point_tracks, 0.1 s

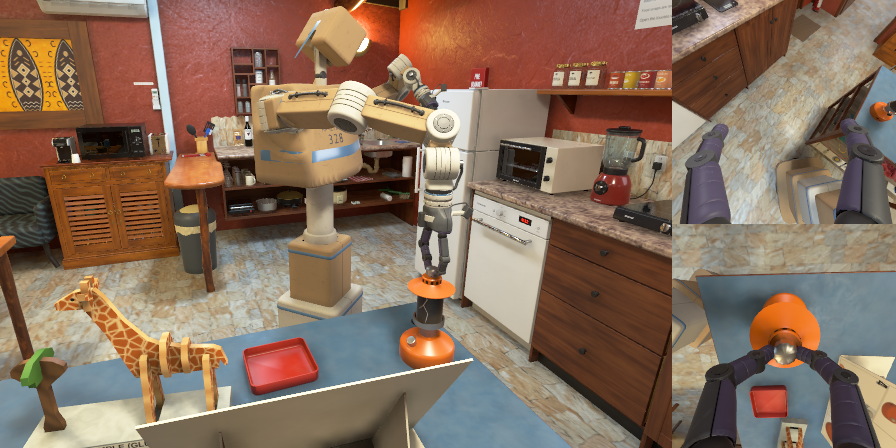R 216 99 911, 0 95 32, 27 31 -91, 20, tips 0 -17 145, 0 19 146. L 409 -359 1514, 50 84 -21, -52 9 -85, 126, tips 0 75 146, 0 -74 147. Base. Camera 614, 0 -95 -32
0: (435.5, 216.0, 0.872)
1: (427.2, 263.5, 0.929)
2: (435.7, 270.7, 0.892)
3: (0.000, -0.017, 0.145)
4: (0.000, 0.019, 0.146)
10: (427.5, 101.3, 1.539)
11: (439.1, 124.2, 1.452)
12: (450.6, 128.5, 1.576)
13: (0.000, 0.075, 0.146)
14: (0.000, -0.074, 0.147)
base: (0.000, 0.000, 0.000)

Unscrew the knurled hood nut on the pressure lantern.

0: (434.5, 220.1, 0.876)
1: (427.8, 268.6, 0.926)
2: (433.1, 273.1, 0.903)
3: (0.000, 0.017, 0.124)
4: (0.000, -0.029, 0.112)
10: (427.4, 101.3, 1.540)
11: (438.9, 124.2, 1.452)
12: (450.4, 128.4, 1.576)
